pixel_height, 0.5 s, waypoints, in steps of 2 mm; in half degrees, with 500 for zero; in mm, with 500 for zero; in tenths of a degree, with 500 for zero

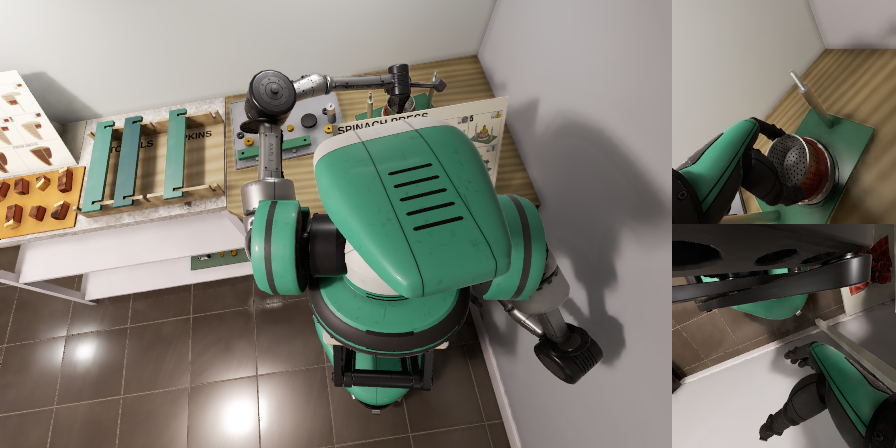R 307 1053 201, 56 46 -69, -21 89 41, 96, tips 15 -12 123, 21 106 124, 4 106 125, -13 107 122, -28 104 102. L 131 834 754, -1 100 1, -14 1 -99, 78, tips 15 -3 125, 23 -98 127, 6 -95 126, -10 -43 56, -22 -42 51. Base. Camera 1778, -7 91 40, 100 8 0

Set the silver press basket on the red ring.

R467298363 L400103472500500500505t500504500i500499500m500497500r500500500l501501501 B500500500
